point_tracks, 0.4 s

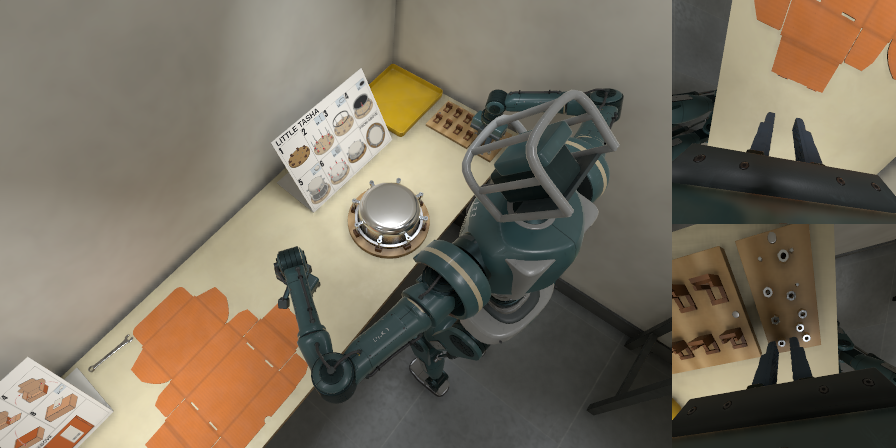R 525 -287 1648, 6 49 87, 76 55 -36, 17. L -95 190 1292, 6 49 87, -85 -43 30, 26. Base. Camera 1381, -6 -48 -88
0: (489.6, 120.0, 1.543)
1: (477.3, 140.3, 1.654)
2: (486.4, 145.4, 1.641)
10: (295.5, 274.3, 1.187)
11: (294.4, 287.0, 1.299)
12: (308.1, 294.9, 1.285)
base: (0.000, 0.000, 0.000)

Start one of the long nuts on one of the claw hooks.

0: (488.5, 120.9, 1.549)
1: (476.3, 141.1, 1.660)
2: (485.3, 146.2, 1.647)
10: (295.7, 274.2, 1.187)
11: (294.6, 286.9, 1.299)
12: (308.2, 294.9, 1.285)
